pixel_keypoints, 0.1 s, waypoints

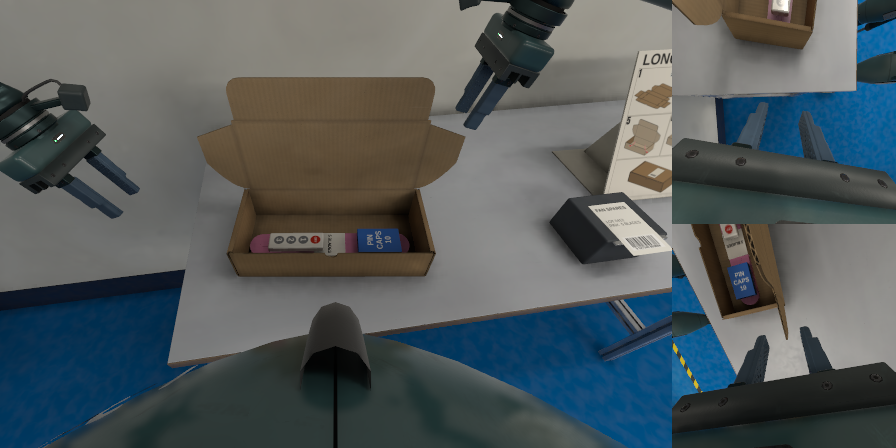R 212 -178 487, -27 63 73, 0 -76 65, 40. L -332 -39 472, 41 62 67, -9 76 -64, 40. Base. Head 0 50. Camera 500, 0 -64 -77

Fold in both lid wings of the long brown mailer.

R685210499637348499626318499 L219303497288427500308390500 B500500500 E499499
